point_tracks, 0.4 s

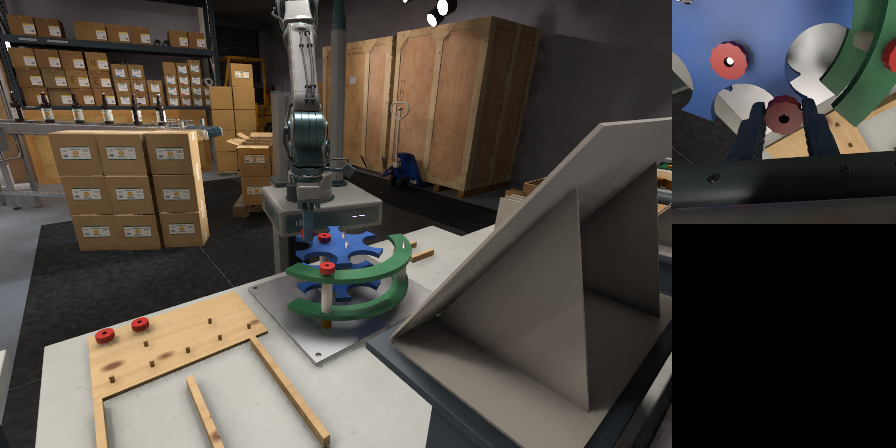R -64 19 761, -3 94 35, 13 35 -93, 31. Base. Camera 470, 2 -93 -36
0: (306.7, 179.2, 0.719)
1: (306.3, 227.1, 0.785)
2: (307.4, 235.5, 0.738)
base: (0.000, 0.000, 0.000)

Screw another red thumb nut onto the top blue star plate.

0: (345.8, 177.0, 0.741)
1: (341.5, 226.2, 0.791)
2: (346.9, 228.8, 0.777)
